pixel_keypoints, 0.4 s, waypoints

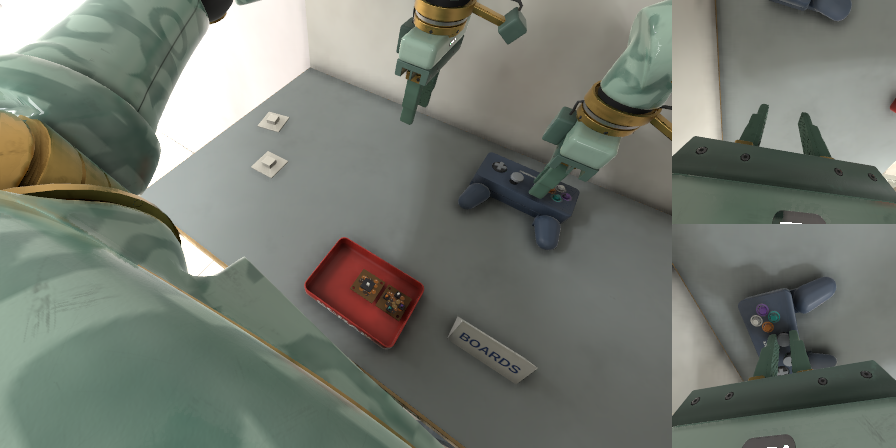R 324 -62 445, -1 53 85, -59 68 -43, 16. L 130 -191 462, 0 51 86, -59 70 -41, 43. Base. Head 42 58. Camera 397, 0 -53 -85

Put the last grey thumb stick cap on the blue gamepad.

R763345505707426510698456497 L601201500 B500500500 E500500
